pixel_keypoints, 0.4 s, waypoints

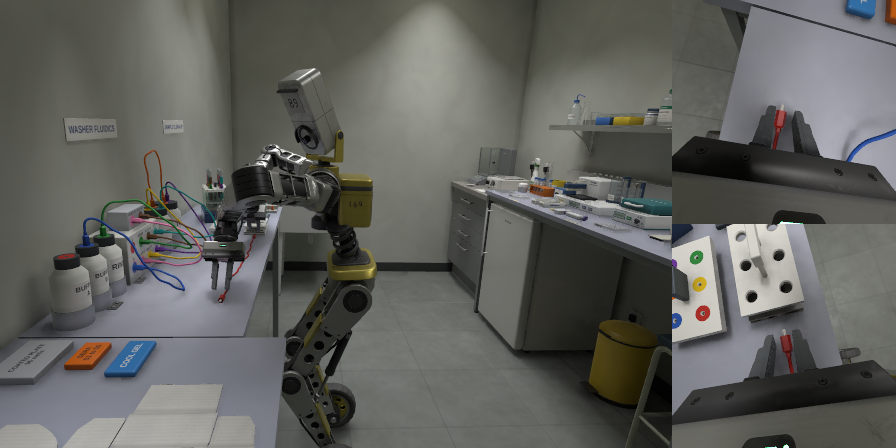R -348 16 1750, -5 66 75, 100 2 5, 24. L -318 168 1130, 0 93 -36, -100 -2 -5, 24. Base. Camera 489, 3 -97 -24

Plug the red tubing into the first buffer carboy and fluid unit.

R415487503413516502423515502 L390543510378604510394604511 B500500500
